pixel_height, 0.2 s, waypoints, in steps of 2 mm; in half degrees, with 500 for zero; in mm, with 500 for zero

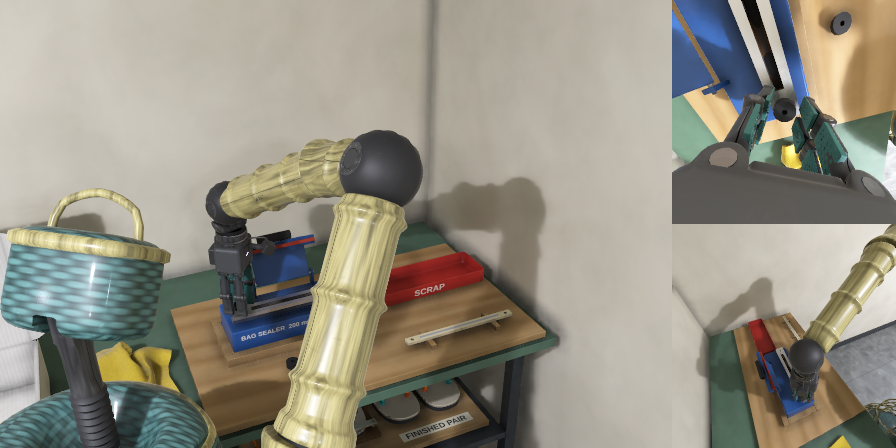R -233 821 1226, -1 100 0, -21 0 -98, 36. Camera 1777, -2 47 89, 100 3 0

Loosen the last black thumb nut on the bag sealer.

R238300478500500500481
